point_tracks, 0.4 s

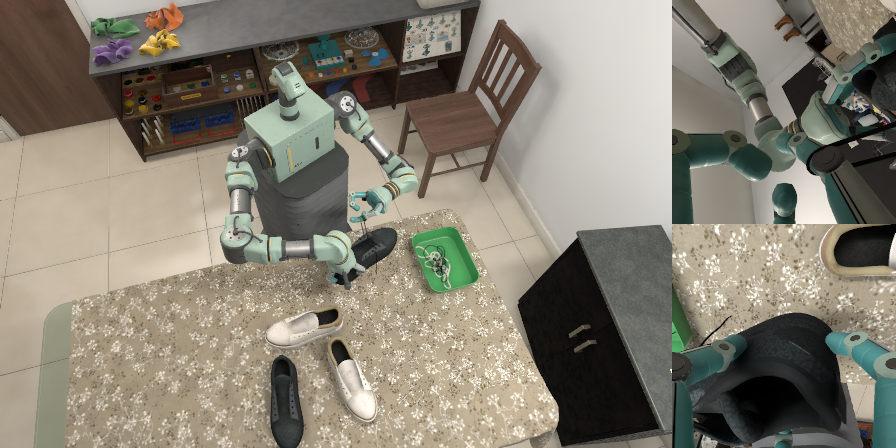R 30 152 1452, 14 36 92, -95 -20 22, 88, tips 0 -46 146, 43 24 147, -53 30 146. L 58 -19 1389, -76 55 -35, 13 65 75, 10, tips 0 0 147, 16 -10 109, -17 -9 108. Base. Camera 1564, -1 -52 -85
0: (339.3, 257.7, 1.342)
1: (359.3, 271.6, 1.440)
2: (328.8, 264.4, 1.464)
3: (0.000, -0.046, 0.146)
4: (0.043, 0.024, 0.147)
5: (-0.053, 0.030, 0.146)
10: (379.6, 197.5, 1.430)
11: (353.3, 220.3, 1.400)
12: (352.4, 214.3, 1.378)
13: (0.000, 0.000, 0.147)
14: (0.016, -0.010, 0.109)
15: (-0.017, -0.009, 0.108)
base: (0.000, 0.000, 0.000)

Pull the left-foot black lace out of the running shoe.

0: (339.4, 257.7, 1.342)
1: (357.1, 271.4, 1.442)
2: (330.9, 265.1, 1.463)
3: (-0.001, -0.022, 0.141)
4: (0.017, 0.013, 0.141)
5: (-0.017, 0.006, 0.139)
10: (378.3, 193.0, 1.424)
11: (351.9, 216.0, 1.394)
12: (350.8, 209.7, 1.372)
13: (0.000, -0.001, 0.146)
